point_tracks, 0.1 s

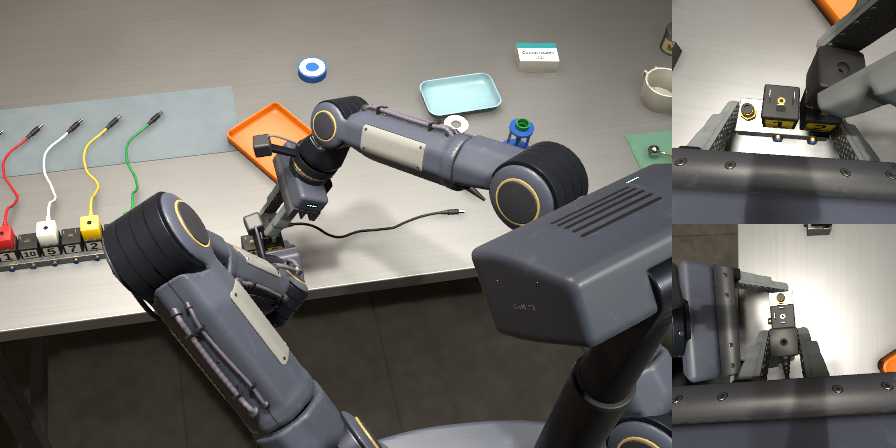R -100 -6 1430, -49 61 63, -24 -78 57, 27. L -128 48 1483, -21 -22 95, 97 -19 17, 89. Camera 1242, 3 -59 -80
0: (306.7, 169.1, 1.355)
1: (273.1, 231.4, 1.416)
2: (267.0, 207.4, 1.443)
10: (265.1, 273.7, 1.368)
11: (288.3, 246.6, 1.492)
12: (220.9, 259.8, 1.473)

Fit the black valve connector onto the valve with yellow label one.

0: (306.3, 163.0, 1.343)
1: (270.6, 219.0, 1.413)
2: (268.0, 208.8, 1.424)
10: (265.2, 273.7, 1.368)
11: (285.4, 247.3, 1.491)
12: (224.0, 259.3, 1.474)
